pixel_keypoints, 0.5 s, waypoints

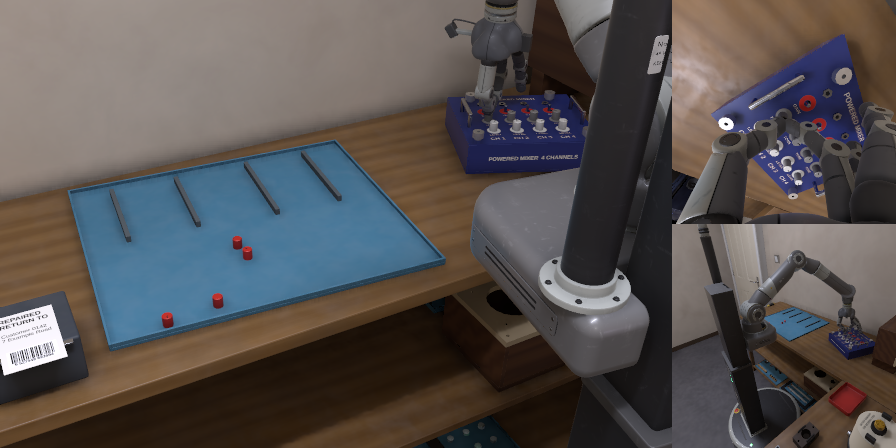R 307 -241 1544, 1 81 58, 48 -52 71, 0, tips 0 -8 175, 30 104 171, 0 8 176, -30 104 172. Base. Camera 1549, 0 -84 -55

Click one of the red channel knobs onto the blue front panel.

R634230464624326459633312471t500483501i500520485m500515502r500521485 B500500500
